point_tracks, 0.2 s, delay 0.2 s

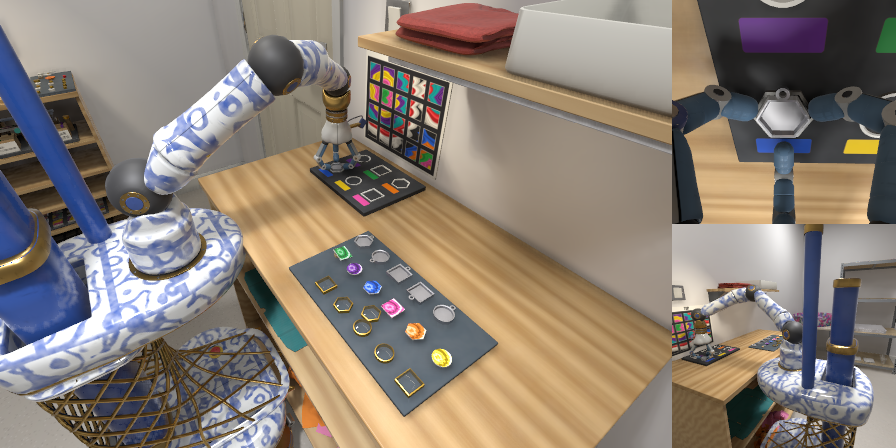R 2 -173 1070, 0 77 63, 5 63 -77, 44, tips 0 -31 133, 26 15 133, -26 15 133. Base. Camera 556, -2 -78 -63
0: (335.7, 127.7, 0.994)
1: (335.2, 160.1, 1.095)
2: (336.4, 170.9, 1.046)
3: (0.000, -0.031, 0.133)
4: (0.026, 0.015, 0.133)
5: (-0.026, 0.015, 0.133)
base: (0.000, 0.000, 0.000)

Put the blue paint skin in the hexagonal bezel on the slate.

0: (335.8, 124.9, 0.988)
1: (335.3, 157.7, 1.089)
2: (336.5, 168.4, 1.040)
3: (0.000, -0.029, 0.133)
4: (0.024, 0.013, 0.133)
